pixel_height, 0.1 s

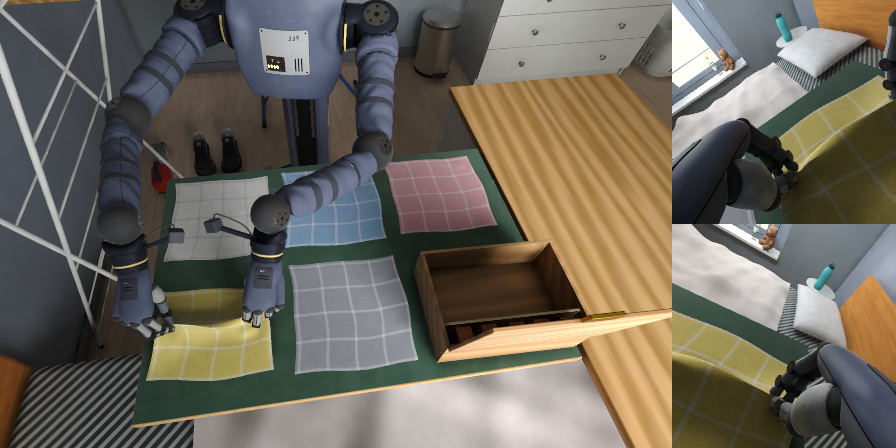R -339 746 282, 17 98 -6, 0 -6 -100, 0, tips 19 43 122, 24 56 125, 6 52 124, -10 44 55, -22 42 50. L -165 747 305, -17 98 -6, -1 6 100, 0, tips 18 -47 122, 24 -58 126, 6 -52 123, -10 -44 55, -22 -42 50. Base. Camera 799, 0 82 58, 100 0 0

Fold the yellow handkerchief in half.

R161317076t498509497i498491497m500495497r500500500l500500500 L252306077t498493497i497511496m500503498r500500500l500500500 B500500500
